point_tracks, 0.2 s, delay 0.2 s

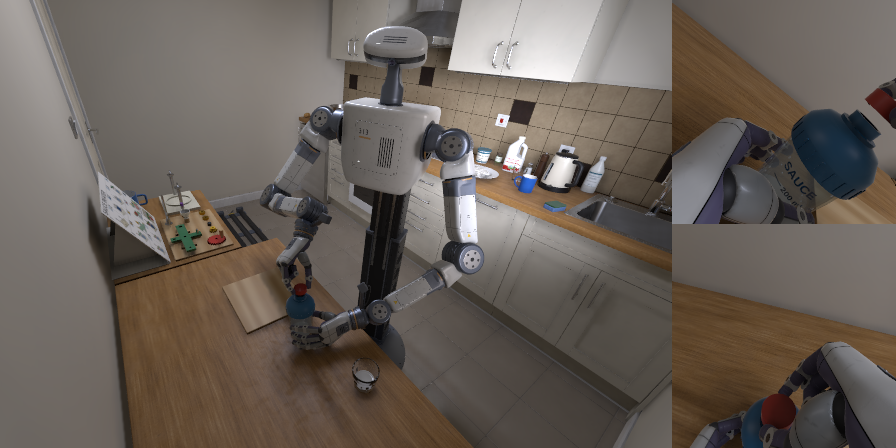R -101 175 843, 24 97 7, -82 24 -52, 19, tips 18 22 124, 15 68 125, 6 45 63, -10 43 55, -22 43 50. L -96 287 899, -89 -3 46, 43 -44 79, 60, tips 18 -13 128, 26 -88 129, 1 -88 132, -12 -104 121, -28 -102 103. Camera 1620, 5 -86 -50
0: (287.5, 244.5, 0.835)
1: (304.5, 283.8, 0.853)
2: (292.2, 288.7, 0.833)
3: (0.018, 0.022, 0.124)
4: (0.015, 0.068, 0.125)
5: (0.006, 0.045, 0.063)
6: (-0.010, 0.043, 0.055)
7: (-0.022, 0.043, 0.050)
10: (338.8, 327.9, 0.844)
11: (309.2, 311.1, 0.931)
12: (295.3, 329.8, 0.867)
13: (0.018, -0.013, 0.128)
14: (0.026, -0.088, 0.129)
15: (0.001, -0.088, 0.132)
16: (-0.012, -0.104, 0.121)
17: (-0.028, -0.102, 0.103)

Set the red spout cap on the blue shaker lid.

0: (288.3, 248.5, 0.839)
1: (302.3, 288.5, 0.855)
2: (294.8, 291.5, 0.842)
3: (0.017, 0.035, 0.122)
4: (0.017, 0.055, 0.122)
6: (-0.011, 0.043, 0.055)
10: (338.8, 328.0, 0.844)
11: (308.0, 312.7, 0.925)
12: (296.7, 328.0, 0.873)
13: (0.021, -0.051, 0.121)
14: (0.024, -0.066, 0.129)
15: (0.001, -0.074, 0.131)
16: (-0.012, -0.103, 0.121)
